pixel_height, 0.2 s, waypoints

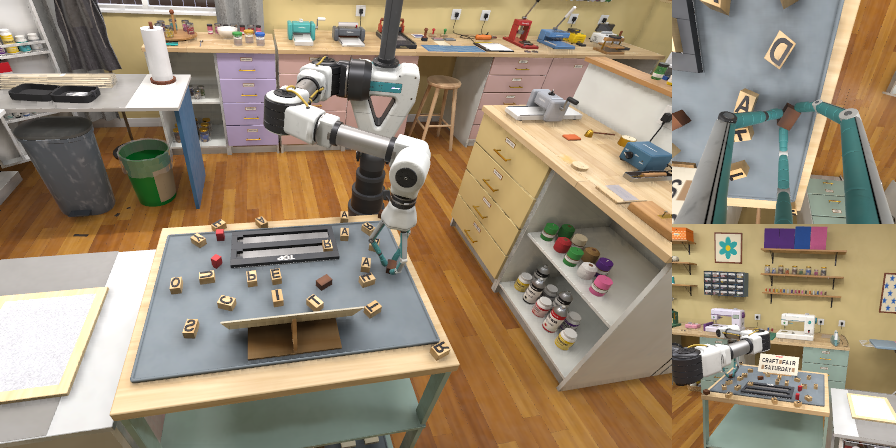R 184 693 695, 0 100 0, 97 0 -23, 27, tips 0 -8 199, 23 12 200, -22 12 200. Base. Camera 721, 4 63 78, 100 -6 0

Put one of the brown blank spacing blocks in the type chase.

R371242073503488498486t500504499i492497498m507497498 B500500500
